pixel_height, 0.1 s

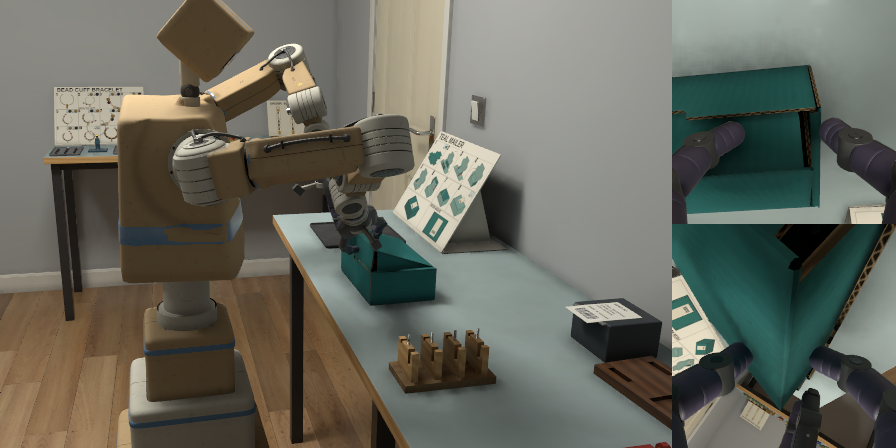R 73 479 1524, 19 65 73, -84 49 -22, 35, tips 0 -28 146, 0 24 146. L 21 474 1612, 25 97 5, -21 0 98, 47, tips 0 30 147, 0 -33 148. Base. Camera 589, 0 27 96, 100 -2 0

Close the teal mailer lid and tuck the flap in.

R361243107495500517497t500503499i500499500 L343219129498527494482t500494498i500510497 B500500500
